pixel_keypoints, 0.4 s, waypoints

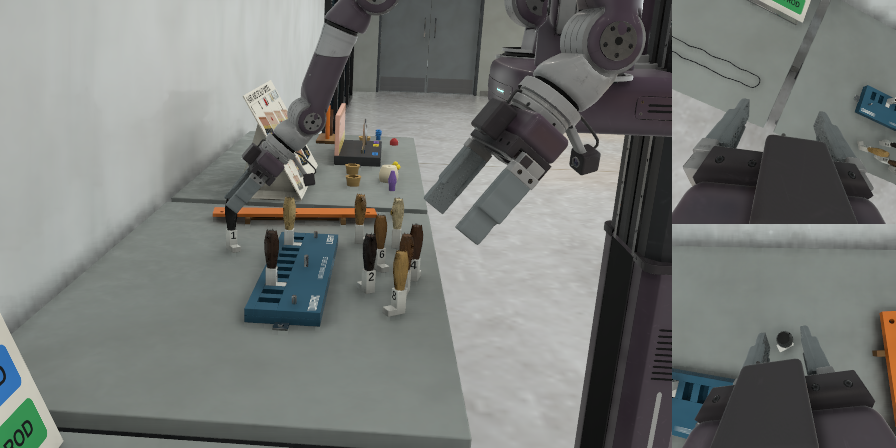R -205 -47 1401, -66 75 9, -20 -30 93, 46. L 125 -13 726, -63 76 13, -18 -31 93, 94. Base. Camera 474, 3 -96 -29

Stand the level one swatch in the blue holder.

R431406501394479501392466501 L695346500602458500639506500 B500500500
